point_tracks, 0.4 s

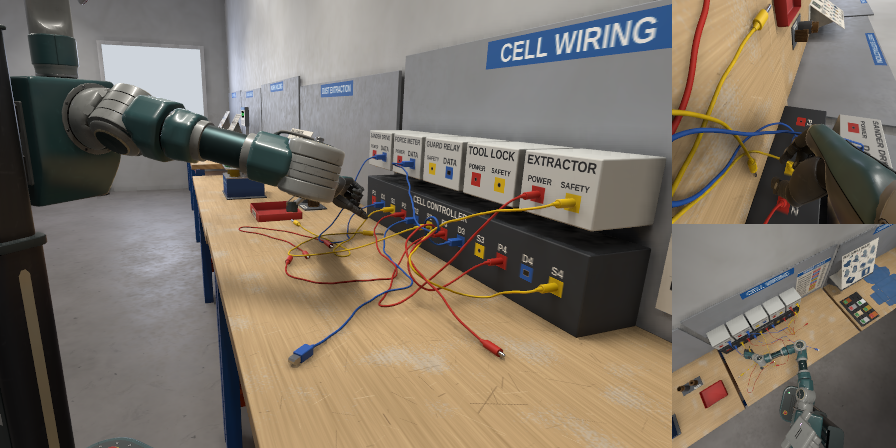R 72 -28 1191, 78 60 19, -3 -26 96, 10, tips 15 29 124, 15 65 126, 6 43 74, -10 40 66, -21 39 60. Base. Camera 339, 1 -97 -25
0: (327.0, 185.5, 1.168)
1: (362.1, 214.0, 1.176)
2: (361.1, 211.4, 1.205)
3: (0.015, 0.029, 0.124)
4: (0.015, 0.065, 0.126)
5: (0.006, 0.043, 0.074)
6: (-0.010, 0.040, 0.066)
7: (-0.021, 0.039, 0.060)
base: (0.000, 0.000, 0.000)

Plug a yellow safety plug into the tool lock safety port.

0: (333.7, 201.7, 1.178)
1: (368.4, 229.7, 1.188)
2: (367.0, 226.7, 1.217)
3: (0.015, 0.028, 0.124)
4: (0.015, 0.066, 0.125)
7: (-0.021, 0.040, 0.060)
